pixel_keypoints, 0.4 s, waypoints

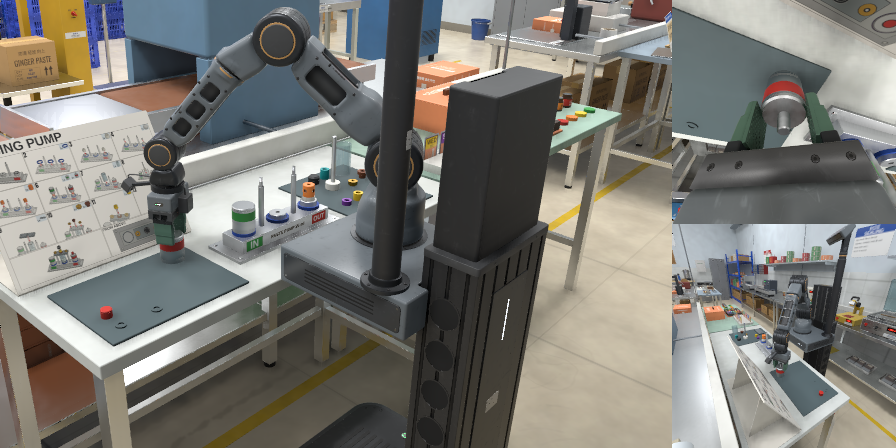R -354 19 1500, -4 90 42, 20 -41 89, 51. Base. Camera 730, 4 -90 -43

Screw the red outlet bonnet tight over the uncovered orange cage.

R354352490357441494357426488 B500500500
